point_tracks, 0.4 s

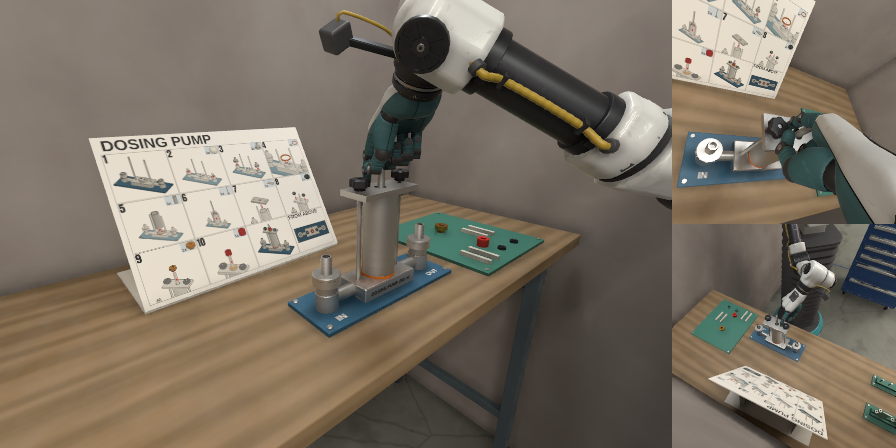R 71 -52 478, 1 96 28, -17 -28 95, 0, tips 32 78 95, 26 114 119, 5 40 64, -10 38 59, -22 37 54. Base. Camera 1133, -1 -95 -33
0: (388.5, 94.9, 0.444)
1: (387.8, 187.1, 0.469)
2: (383.3, 184.6, 0.488)
3: (0.032, 0.078, 0.095)
4: (0.026, 0.114, 0.119)
5: (0.005, 0.040, 0.064)
6: (-0.010, 0.038, 0.059)
7: (-0.022, 0.037, 0.054)
base: (0.000, 0.000, 0.000)

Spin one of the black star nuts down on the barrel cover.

0: (390.8, 94.7, 0.421)
1: (390.2, 191.7, 0.446)
2: (385.5, 188.9, 0.464)
3: (0.033, 0.078, 0.094)
4: (0.029, 0.110, 0.121)
6: (-0.010, 0.038, 0.058)
